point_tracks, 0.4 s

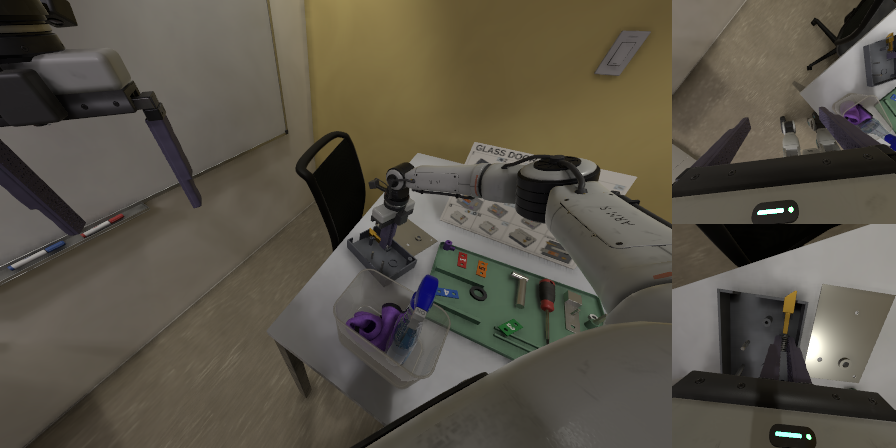R 168 65 762, -1 73 68, 84 -37 40, 11. L -266 -20 300, 0 73 68, 92 -27 29, 128. Base. Head -23 43. Camera 596, 0 -73 -68
0: (390.9, 215.5, 0.680)
1: (381.2, 244.0, 0.756)
2: (388.1, 240.3, 0.769)
10: (60.8, 111.3, 0.218)
11: (196.6, 194.8, 0.321)
12: (65.6, 222.5, 0.279)
base: (0.000, 0.000, 0.000)
head: (-0.401, 0.750)

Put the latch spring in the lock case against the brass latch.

0: (390.7, 216.2, 0.683)
1: (381.3, 244.3, 0.759)
2: (387.6, 240.9, 0.771)
